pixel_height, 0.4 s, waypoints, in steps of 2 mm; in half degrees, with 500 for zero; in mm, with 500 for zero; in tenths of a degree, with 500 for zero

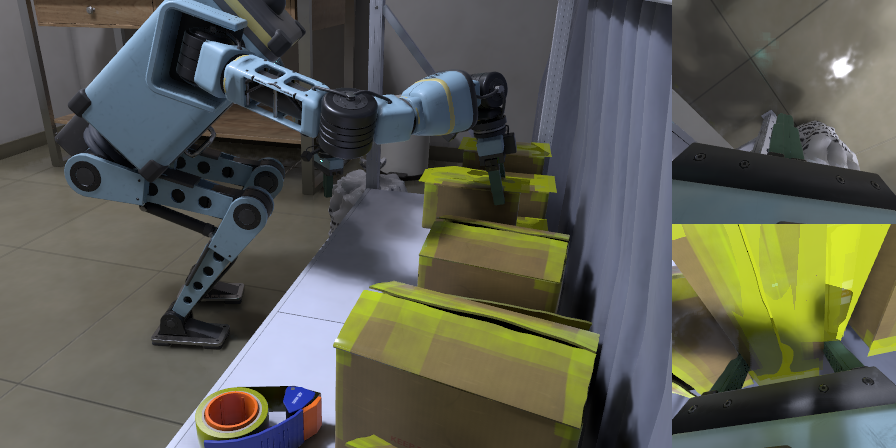R 340 399 1089, 25 96 -8, 31 0 95, 89. L -25 605 1625, -2 100 -2, -45 1 89, 0. Base. Camera 899, 0 40 92, 100 0 0

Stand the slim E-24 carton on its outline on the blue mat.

R522201240499500499499 L327192147500500500501
